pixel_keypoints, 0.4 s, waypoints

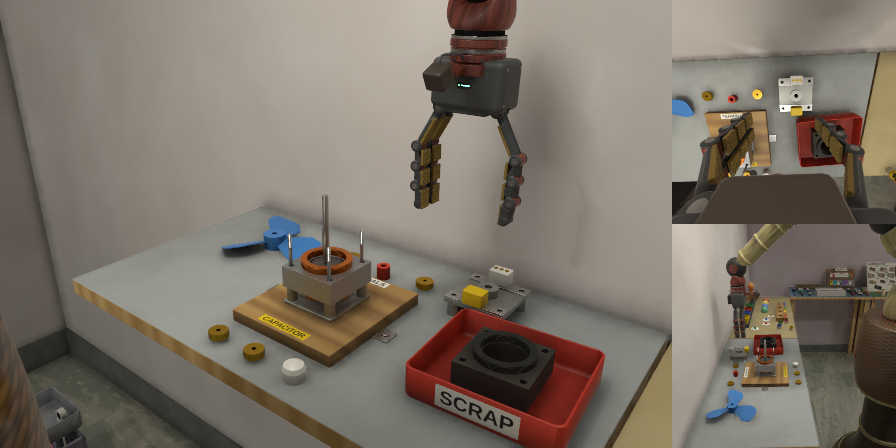R 162 -25 753, 0 93 37, 77 24 -60, 98. Camera 422, -1 -92 -38

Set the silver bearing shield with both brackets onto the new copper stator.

R661434546613545543694582546
